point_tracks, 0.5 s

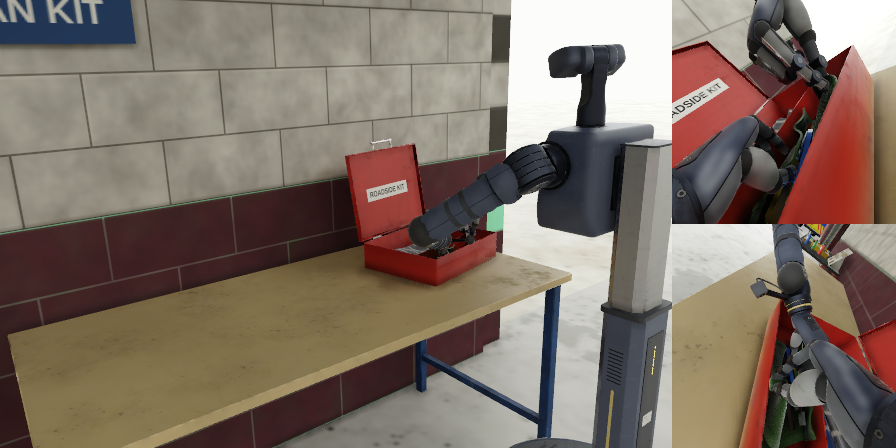R 498 52 2011, 9 98 16, -86 16 -49, 0, tips 15 41 125, 22 55 126, 7 45 63, -10 43 56, -22 42 51. L 393 118 2033, 9 73 68, -8 69 -72, 9, tips 15 -31 124, 15 -65 125, 6 -43 74, -10 -40 66, -21 -39 59. Base. Camera 697, -4 -97 -25
0: (467.6, 205.0, 1.991)
1: (471.2, 236.5, 2.016)
2: (467.2, 237.4, 2.006)
3: (0.015, 0.041, 0.125)
4: (0.022, 0.055, 0.126)
5: (0.007, 0.045, 0.063)
6: (-0.010, 0.043, 0.056)
7: (-0.022, 0.042, 0.051)
10: (441.3, 231.7, 1.951)
11: (440.0, 257.4, 2.022)
12: (439.6, 251.8, 2.043)
13: (0.015, -0.031, 0.124)
14: (0.015, -0.065, 0.125)
15: (0.006, -0.043, 0.074)
16: (-0.010, -0.040, 0.066)
17: (-0.021, -0.039, 0.059)
base: (0.000, 0.000, 0.000)

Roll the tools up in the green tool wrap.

0: (467.6, 205.0, 1.991)
1: (471.3, 236.5, 2.016)
2: (467.2, 237.5, 2.006)
3: (0.017, 0.060, 0.117)
4: (0.020, 0.036, 0.118)
6: (-0.010, 0.043, 0.055)
7: (-0.021, 0.042, 0.051)
10: (440.9, 230.5, 1.962)
11: (439.7, 256.6, 2.032)
12: (439.1, 250.1, 2.056)
13: (0.015, -0.025, 0.125)
15: (0.006, -0.044, 0.074)
